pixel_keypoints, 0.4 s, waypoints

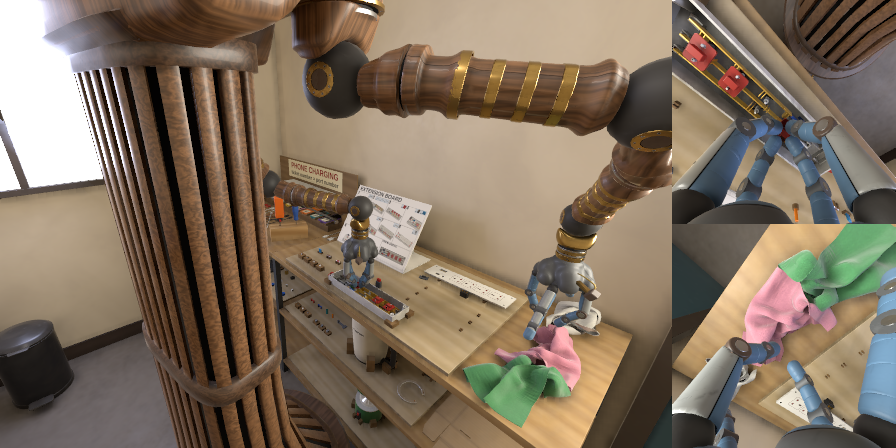R 579 250 838, 0 93 37, -62 -30 73, 23, tips 0 -21 179, 146 0 158, 0 21 179, -142 0 161. L 81 208 1133, 0 93 38, -76 24 -60, 15, tips 0 16 179, 17 0 179, 0 -18 179, -17 0 179. Camera 677, 0 -93 -37

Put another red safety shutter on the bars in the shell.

R723579500t500500500i499500500m500500500r496500496 L522541501519586505522583497t500495497i494500497m500507496r507500497
